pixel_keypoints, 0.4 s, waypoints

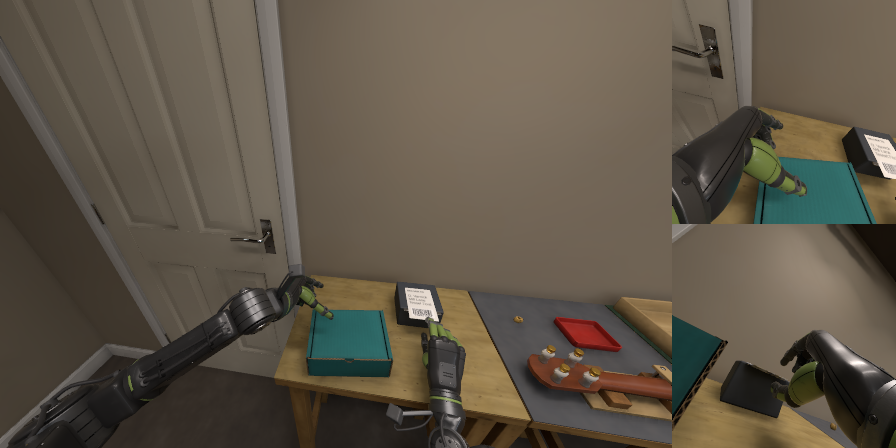R 232 270 573, 13 -18 97, 15 -97 -20, 17, tips 15 25 124, 16 69 125, 7 43 74, -10 40 66, -22 39 59. L -33 195 591, 71 50 50, 28 46 -84, 64, tips 15 9 124, 15 -98 126, 6 -44 74, -10 -41 66, -22 -39 59. Base. Camera 1449, 0 -88 -48

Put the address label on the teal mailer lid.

R605710504588662502591647505t500502500i500498500m500500500r500500500l501500499 L450584502490625508483593496t500493500i500501499m500500499r500500500l500500500 B500500500
